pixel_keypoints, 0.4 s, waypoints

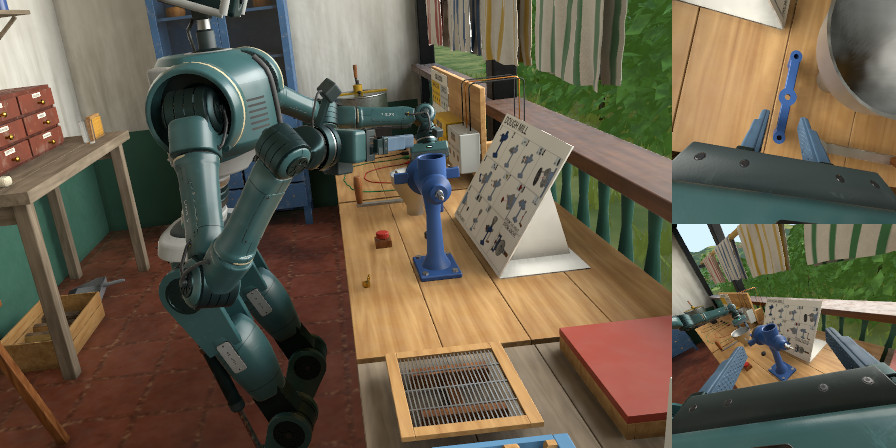R 66 -138 996, 67 -18 72, 74 14 -66, 110. L 285 -118 1790, 11 99 -11, -99 11 0, 40. Base. Camera 560, -11 -94 -33

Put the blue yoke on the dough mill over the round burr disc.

L591389501586450501606446501 B500500500
